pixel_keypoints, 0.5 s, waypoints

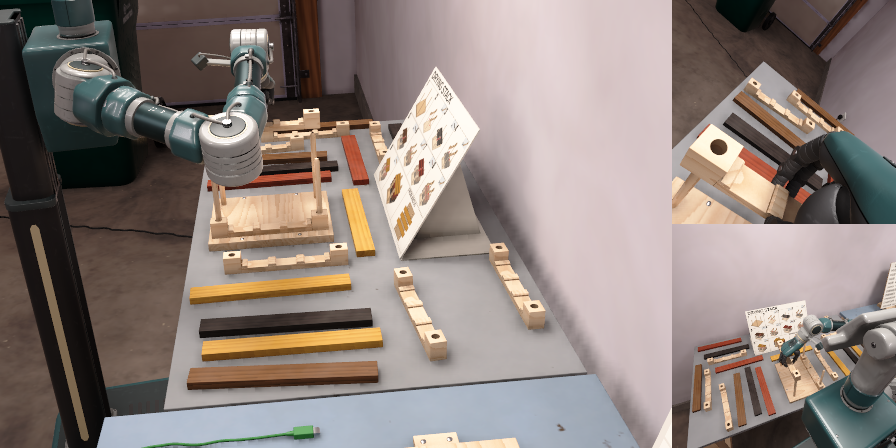R -182 -216 1736, 4 89 46, -8 -46 89, 22, tips 15 29 123, 23 66 125, 6 66 125, -10 43 56, -22 42 51. Base. Camera 796, -5 -89 -46

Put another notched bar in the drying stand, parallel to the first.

R413340527419420530420413522t503532486i498483494m499483493r500500500l500500500
